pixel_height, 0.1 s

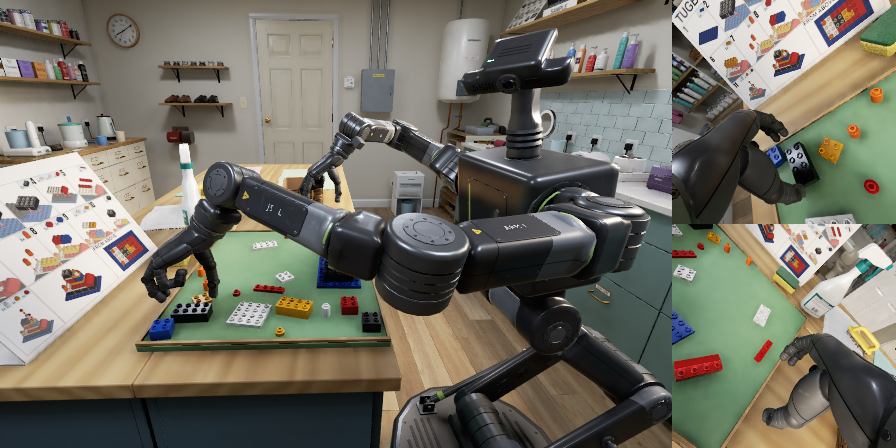R -37 277 934, 4 100 1, -98 4 -21, 70, tips 15 4 124, 24 89 125, 6 90 125, -10 40 66, -21 39 60. L -263 325 513, 0 100 0, 100 0 8, 70, tips 15 -4 125, 24 -89 126, 6 -89 125, -10 -40 66, -22 -39 60. Base. Camera 392, 0 35 94, 100 -1 0

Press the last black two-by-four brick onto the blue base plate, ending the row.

R322199115500500500499t500500500i500500500m500500500r500500499l500500500 L187292064500500500501t500500500i500500500m501499500l500500500 B500500500
